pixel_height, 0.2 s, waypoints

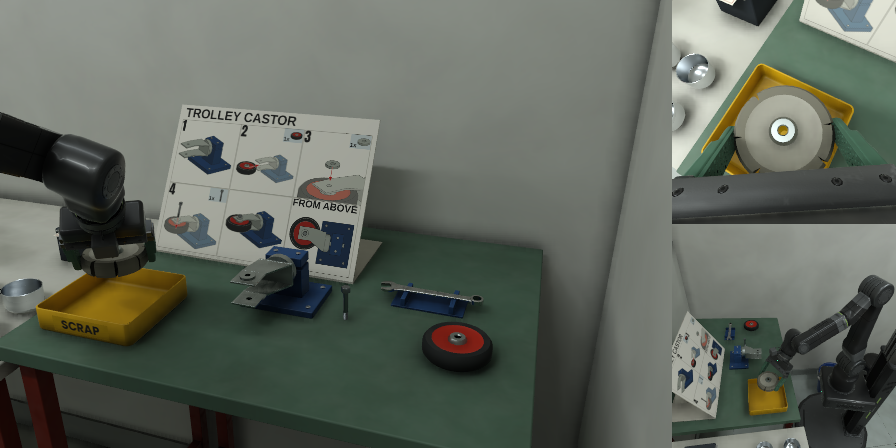R -345 412 868, -15 80 58, 97 0 26, 99. Base. Camera 518, 0 38 92, 100 0 0

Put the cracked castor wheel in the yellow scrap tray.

R111252108501498501490 B500500500
